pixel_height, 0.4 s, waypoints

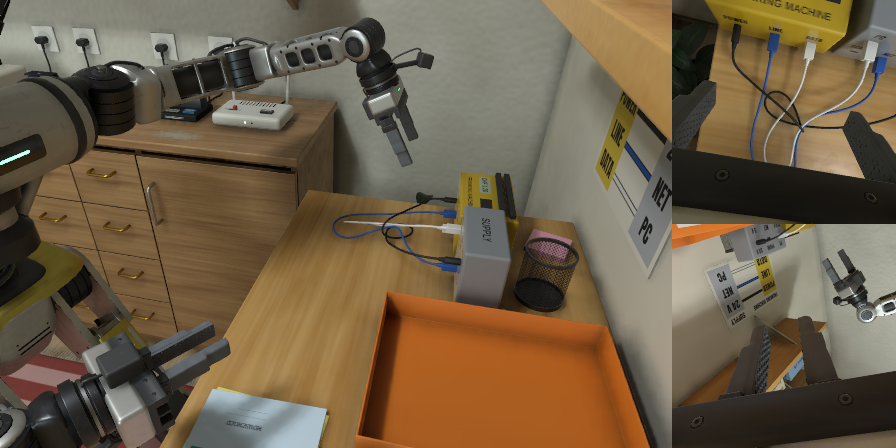R -139 411 380, 76 -1 65, -65 0 76, 26. L 142 363 829, 45 89 -10, -23 0 -97, 110. Base. Camera 552, 1 55 84, 100 -1 0

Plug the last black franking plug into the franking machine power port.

R210341141 L399136214500500501500 B500500500
